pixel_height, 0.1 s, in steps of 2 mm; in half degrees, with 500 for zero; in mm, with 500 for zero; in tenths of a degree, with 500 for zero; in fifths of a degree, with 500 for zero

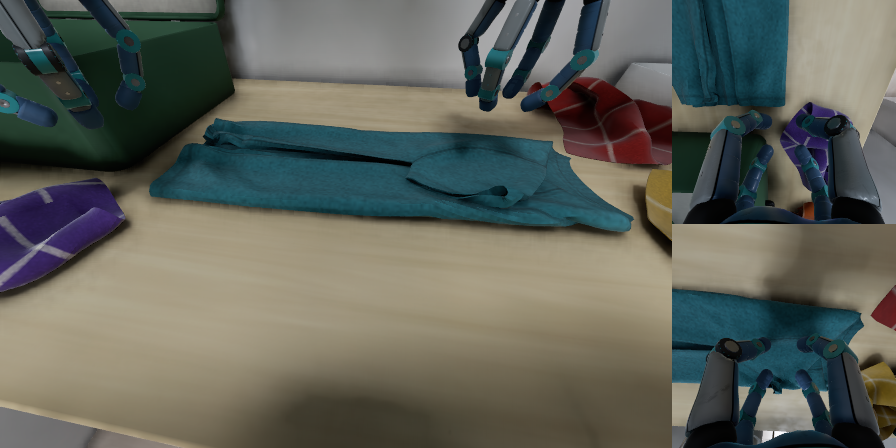R 176 81 278, 0 100 0, 67 0 -74, 42, tips 0 -28 123, 28 0 123, 0 28 123, -28 0 123. L -203 67 207, 0 100 0, 62 0 -78, 40, tips 0 27 124, 26 0 123, 0 -26 123, -27 0 123. Base. Head -8 45. Camera 966, 0 71 71, 100 0 0

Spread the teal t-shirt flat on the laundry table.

R497091442500500500501t500500500i501500499m500500500r499500500 L100096450500504500501t500500500i500500500m500500500r500500500 B499498519
